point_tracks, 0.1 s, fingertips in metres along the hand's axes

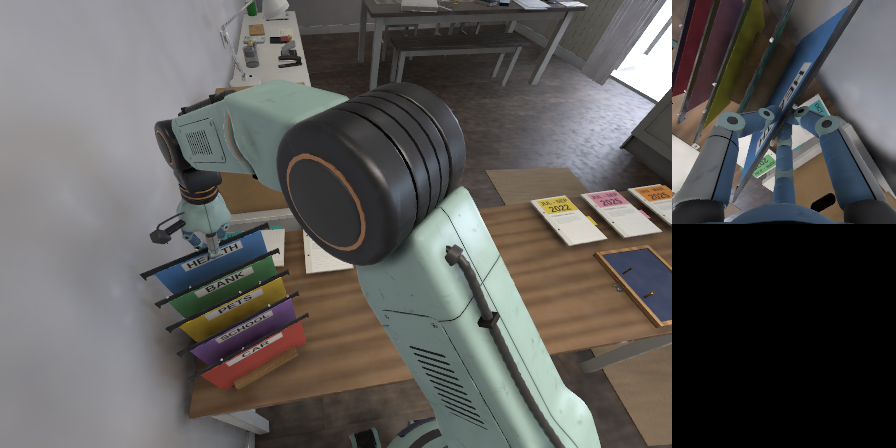R -265 53 607, -17 71 69, -52 -66 55, 0, tips 0 -11 146, 5 4 146, -5 4 145. Base. Camera 1538, 0 -64 -77
0: (201.8, 205.7, 0.525)
1: (211.3, 251.4, 0.602)
2: (208.6, 244.7, 0.613)
3 thumb: (0.000, -0.011, 0.146)
4 index: (0.005, 0.004, 0.146)
5 middle: (-0.005, 0.004, 0.145)
base: (0.000, 0.000, 0.000)

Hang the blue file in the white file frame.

0: (196.8, 196.2, 0.506)
1: (209.4, 250.4, 0.574)
2: (202.5, 232.2, 0.603)
3 thumb: (0.000, 0.015, 0.128)
4 index: (-0.026, -0.015, 0.115)
5 middle: (0.026, -0.015, 0.116)
